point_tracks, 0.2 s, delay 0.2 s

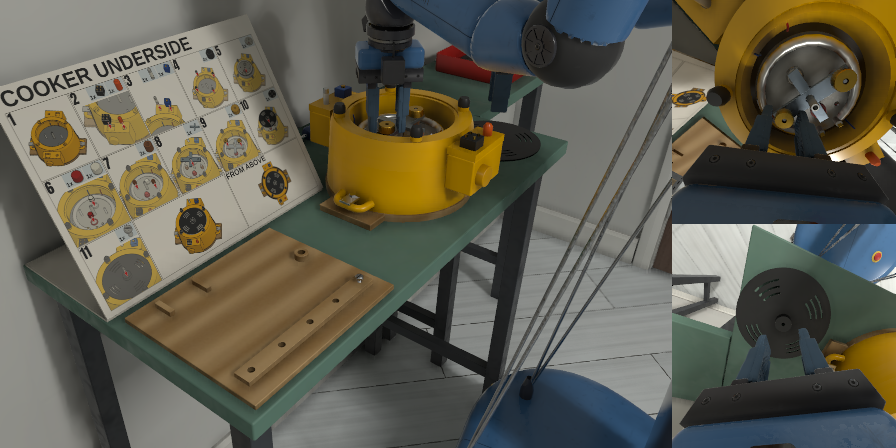R 300 -229 1180, 0 84 54, -12 54 -83, 42. L 78 -157 989, 0 84 54, 100 -5 6, 33. Base. Camera 520, 0 -84 -54
0: (506.4, 34.2, 1.115)
1: (495.4, 92.9, 1.206)
2: (498.6, 105.5, 1.154)
10: (388.8, 45.0, 0.924)
11: (402.5, 121.2, 0.990)
12: (368.5, 122.4, 0.987)
base: (0.000, 0.000, 0.000)

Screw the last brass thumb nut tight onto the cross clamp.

10: (389.0, 45.0, 0.924)
11: (397.3, 120.4, 0.993)
12: (374.0, 123.2, 0.985)
